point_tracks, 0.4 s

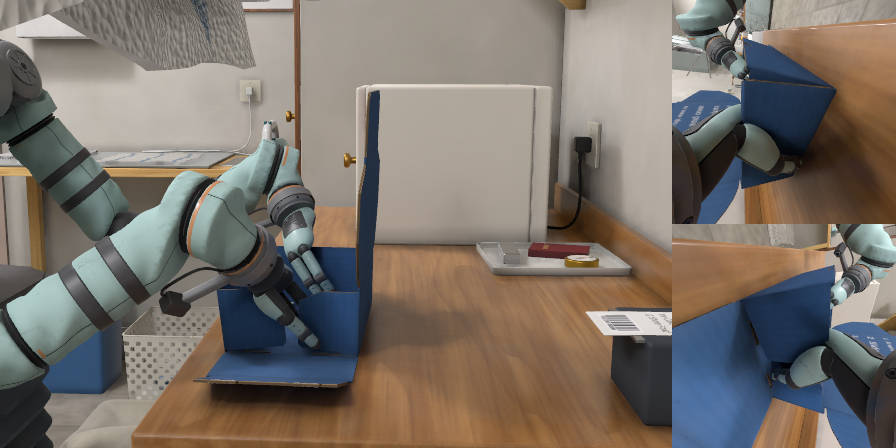R -26 124 930, 60 80 9, 8 -17 98, 0, tips 12 34 104, 18 44 105, 3 42 105. L -11 89 1125, 54 84 6, 7 -12 99, 28, tips 13 -19 104, 17 -60 106, 3 -59 105. Base. Camera 298, 0 -99 -17
0: (244.6, 249.6, 0.920)
1: (310.4, 340.5, 0.921)
2: (312.5, 334.9, 0.940)
3: (0.012, 0.034, 0.104)
4: (0.018, 0.044, 0.105)
5: (0.003, 0.042, 0.105)
10: (276.8, 214.3, 1.118)
11: (328.1, 287.5, 1.149)
12: (325.3, 294.8, 1.101)
13: (0.013, -0.019, 0.104)
14: (0.017, -0.060, 0.106)
15: (0.003, -0.059, 0.105)
base: (0.000, 0.000, 0.000)

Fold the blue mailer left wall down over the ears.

0: (245.9, 250.2, 0.921)
1: (311.6, 341.0, 0.922)
2: (313.6, 335.4, 0.941)
3: (0.013, 0.063, 0.087)
4: (0.016, 0.023, 0.092)
5: (0.004, 0.030, 0.098)
10: (277.4, 215.3, 1.118)
11: (329.2, 288.2, 1.149)
12: (326.6, 295.3, 1.101)
13: (0.013, -0.019, 0.105)
14: (0.018, -0.060, 0.105)
